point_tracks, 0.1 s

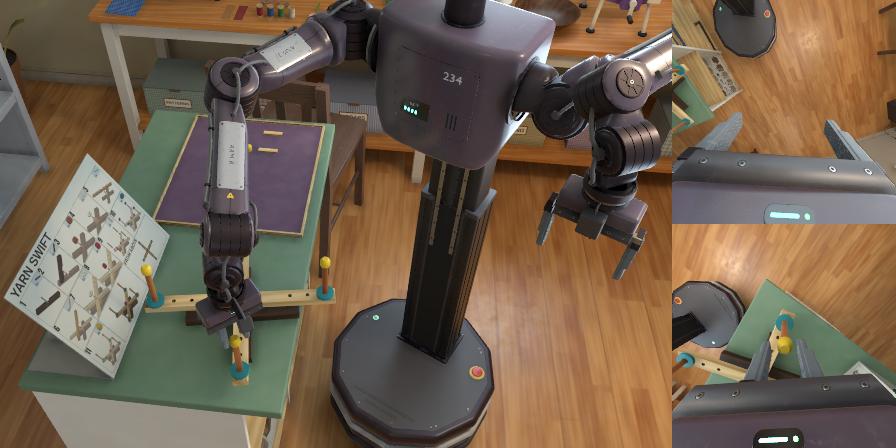R -194 215 1273, -1 69 72, -84 39 -39, 34. L 372 44 1011, -1 69 73, 83 41 -38, 110. Base. Camera 2084, 1 -69 -72
0: (227.1, 296.9, 1.187)
1: (246.2, 328.8, 1.284)
2: (221.1, 341.5, 1.263)
10: (603.4, 195.5, 0.924)
11: (621.4, 270.8, 0.987)
12: (538.9, 234.1, 1.036)
base: (0.000, 0.000, 0.000)

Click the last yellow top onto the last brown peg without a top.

0: (223.1, 278.2, 1.191)
1: (242.8, 312.0, 1.287)
2: (216.9, 323.0, 1.268)
10: (603.9, 195.5, 0.924)
11: (621.8, 270.9, 0.987)
12: (539.3, 234.1, 1.036)
